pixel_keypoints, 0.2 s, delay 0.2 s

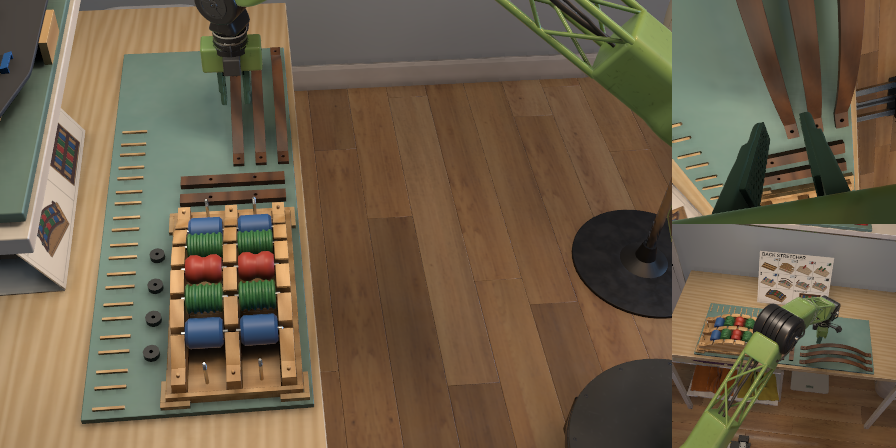R -196 -240 1743, -1 70 72, 100 -6 7, 33. Base. Camera 2001, 1 -68 -73

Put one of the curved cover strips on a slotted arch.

R395242511386317512412315512 B500500500
